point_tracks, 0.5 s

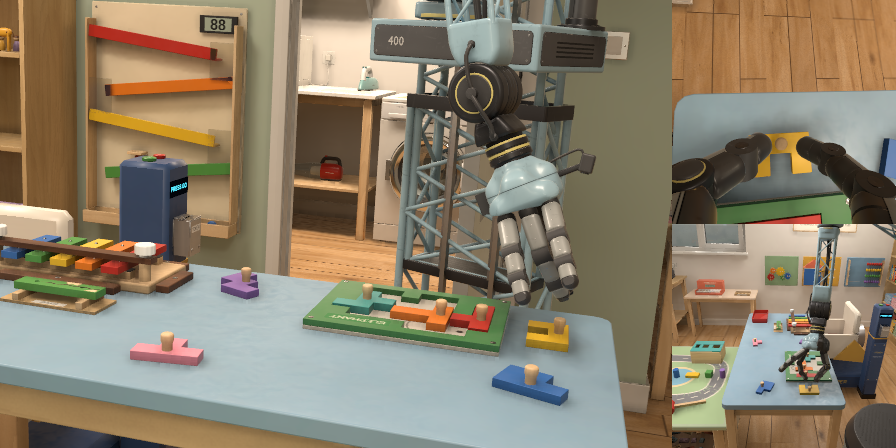R 303 79 1159, 35 93 -5, -35 8 -93, 23, tips 0 -24 176, 30 125 157, 0 22 178, -30 124 157. Camera 388, 6 -98 -21
0: (526.7, 198.5, 1.165)
1: (560.9, 278.9, 1.179)
2: (557.5, 283.5, 1.139)
3: (0.000, -0.024, 0.176)
4: (0.030, 0.125, 0.157)
5: (0.000, 0.022, 0.178)
6: (-0.030, 0.124, 0.157)

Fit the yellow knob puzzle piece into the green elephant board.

0: (526.9, 207.0, 1.166)
1: (561.0, 287.3, 1.180)
2: (557.6, 292.1, 1.140)
4: (0.030, 0.124, 0.157)
